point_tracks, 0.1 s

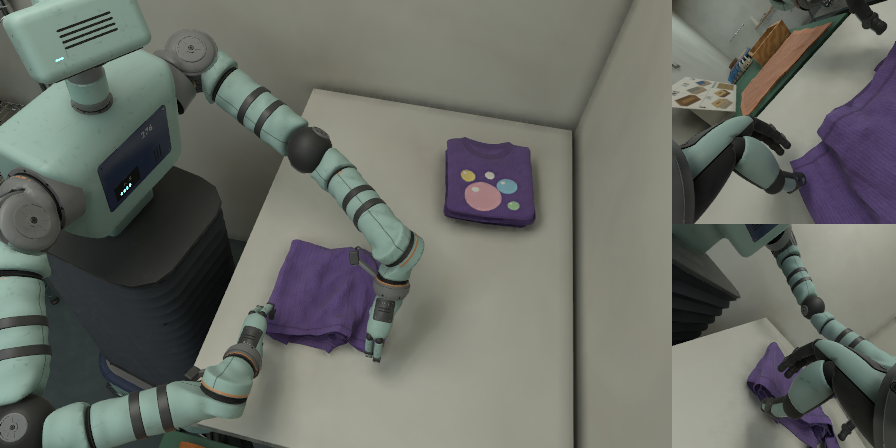R -138 198 1078, 13 19 97, 25 -96 15, 40, tips 13 13 104, 18 65 105, 3 66 105. L 74 221 1076, 0 61 79, 22 -77 60, 35, tips 13 -15 104, 18 -63 105, 3 -64 105. Base. Camera 1018, 0 -62 -79
0: (243.2, 327.6, 0.961)
1: (257.3, 343.9, 1.073)
2: (265.9, 312.7, 1.082)
3: (0.013, 0.013, 0.104)
4: (0.018, 0.065, 0.105)
5: (0.003, 0.066, 0.105)
10: (378.2, 309.0, 0.981)
11: (376.9, 327.6, 1.092)
12: (371.6, 353.9, 1.059)
13: (0.013, -0.015, 0.104)
14: (0.018, -0.063, 0.105)
15: (0.003, -0.064, 0.105)
base: (0.000, 0.000, 0.000)

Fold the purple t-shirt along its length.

0: (243.1, 328.0, 0.962)
1: (257.1, 343.8, 1.074)
2: (265.8, 312.3, 1.083)
3: (0.013, 0.012, 0.104)
4: (0.018, 0.066, 0.105)
5: (0.003, 0.065, 0.105)
10: (378.3, 309.3, 0.982)
11: (377.0, 327.8, 1.093)
12: (371.7, 354.2, 1.060)
